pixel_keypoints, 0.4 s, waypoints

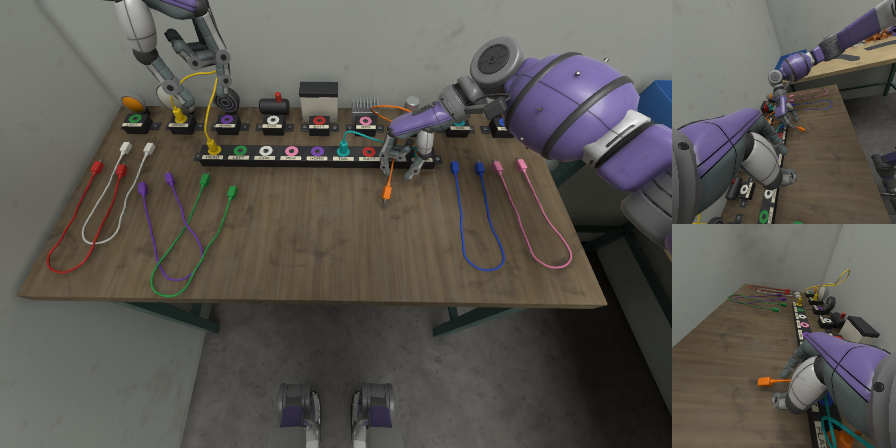R 122 -103 549, -12 77 62, -96 -26 14, 14, tips 15 27 124, 15 68 125, 7 43 74, -10 41 66. L -158 -159 331, 10 66 74, -91 36 -20, 14, tips 15 -26 124, 15 -67 126, 6 -44 75, -10 -40 66. Base. Head 0 62. Camera 482, 0 -47 -88

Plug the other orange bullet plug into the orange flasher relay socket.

R569351458562433503548428501t499501500i500500500m500500500r500500500 L305115500351307499383293502t500500500i499500500m500500500r500500500 B500500500
